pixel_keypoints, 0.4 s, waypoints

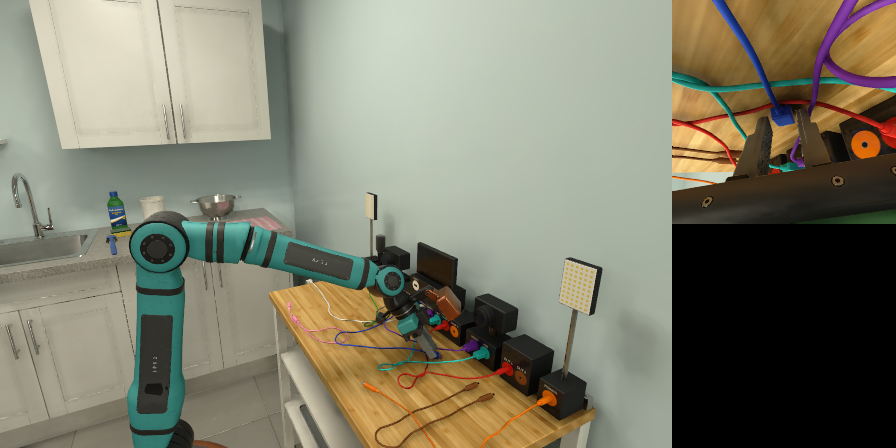R 256 336 991, 56 82 5, 31 -27 91, 26. Camera 1482, -3 -96 -27

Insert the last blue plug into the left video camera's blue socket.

R569631500593690510593682492
